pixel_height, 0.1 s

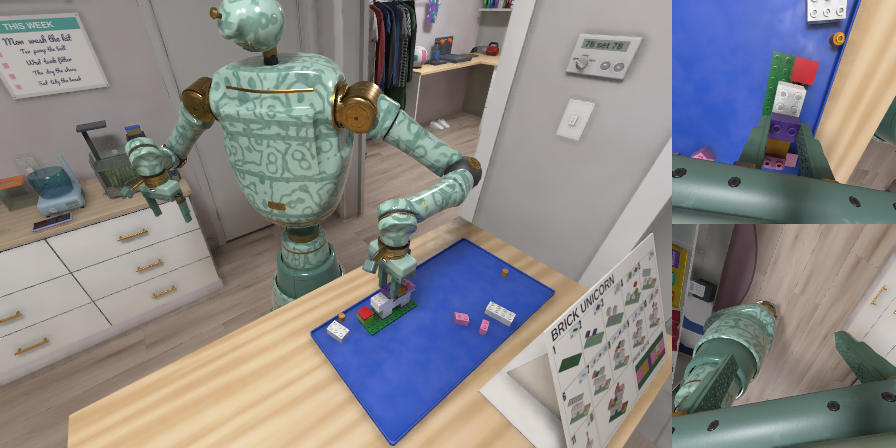R -538 538 796, 1 100 3, -95 0 32, 110. L 111 580 513, -1 100 -1, -56 0 83, 30. Base. Camera 686, -2 60 80, 100 3 0

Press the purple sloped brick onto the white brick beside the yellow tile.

R171214148500500500500 L387287105500500500511 B500500500
